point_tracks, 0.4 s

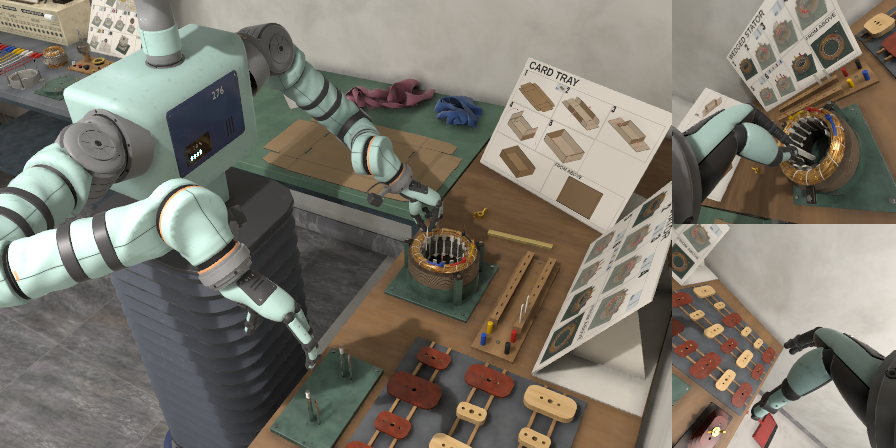R -70 149 798, 7 79 61, 85 27 -45, 81, tips 13 -10 103, 18 89 104, 3 90 105. L 190 7 1308, 14 78 60, -99 7 14, 0, tips 13 -32 104, 14 -44 105, 5 -37 59. Base. Camera 1765, -7 -79 -61
0: (266.8, 270.6, 0.725)
1: (248.2, 327.3, 0.821)
2: (313.0, 355.7, 0.776)
3: (0.013, -0.010, 0.103)
4: (0.018, 0.089, 0.104)
5: (0.003, 0.090, 0.105)
10: (423.8, 178.2, 1.236)
11: (422.1, 226.5, 1.310)
12: (431.9, 225.9, 1.307)
13: (0.013, -0.032, 0.104)
14: (0.014, -0.044, 0.105)
15: (0.005, -0.037, 0.059)
base: (0.000, 0.000, 0.000)

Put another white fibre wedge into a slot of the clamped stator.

0: (266.5, 270.5, 0.725)
1: (248.1, 327.2, 0.821)
2: (312.9, 355.5, 0.776)
10: (421.5, 178.0, 1.237)
11: (421.0, 226.4, 1.310)
12: (430.7, 225.7, 1.307)
13: (0.013, -0.035, 0.104)
14: (0.014, -0.042, 0.104)
